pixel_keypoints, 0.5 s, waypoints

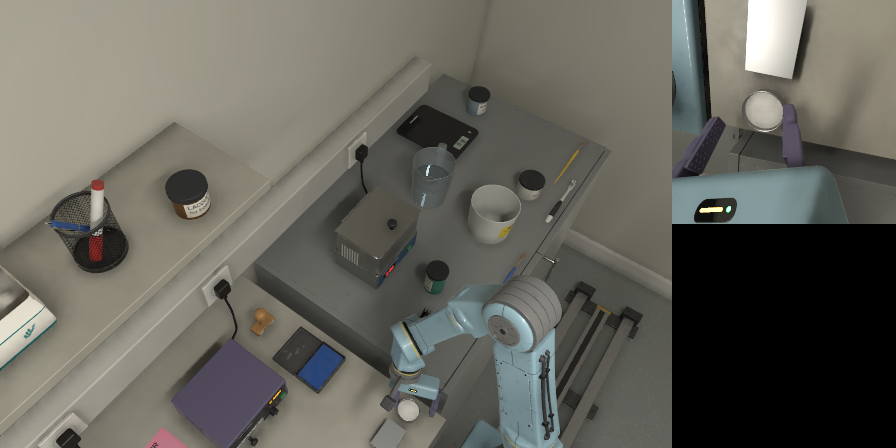R 140 401 1306, -10 85 52, -96 -21 16, 72. Camera 2176, 0 -60 -80

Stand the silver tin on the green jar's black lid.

R567708520579772519540756519
